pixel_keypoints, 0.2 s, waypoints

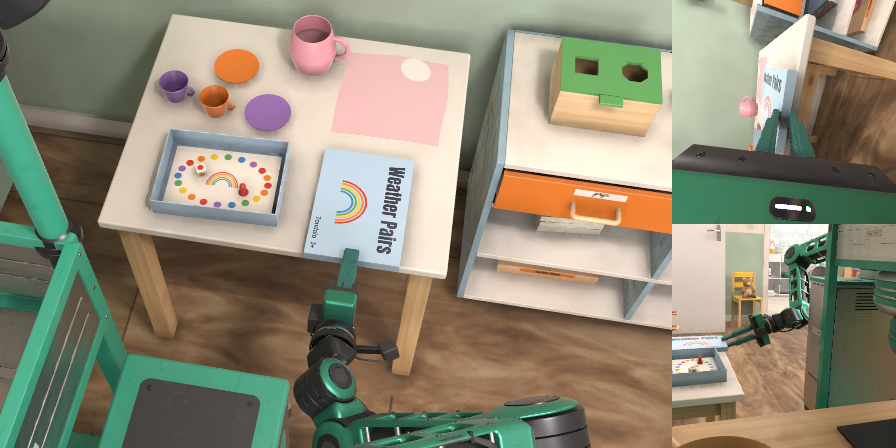R 24 64 1460, 14 -61 78, -7 78 63, 19. Camera 1287, 2 -53 -85

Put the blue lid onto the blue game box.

R503621486514539492513553484
